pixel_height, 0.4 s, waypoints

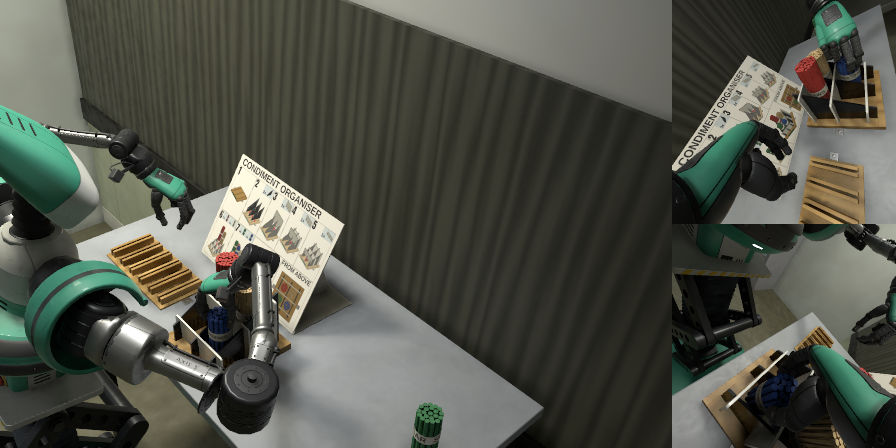R -221 1058 1165, -1 100 1, -88 -1 48, 45, tips 15 14 124, 24 72 125, 6 76 125, -10 43 56, -22 42 51. L -364 991 1434, 0 100 -1, -99 0 14, 26, tips 15 -27 124, 24 -67 125, 6 -67 125, -10 -40 66, -22 -39 60. Base. Camera 1194, 2 56 82, 100 -4 0

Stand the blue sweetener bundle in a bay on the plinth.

R217318131500500500486t501518498i499491498m500491498r500500500l501499501 L171221203500500500501t500500500m500500500r500500500l501500499 B500500500
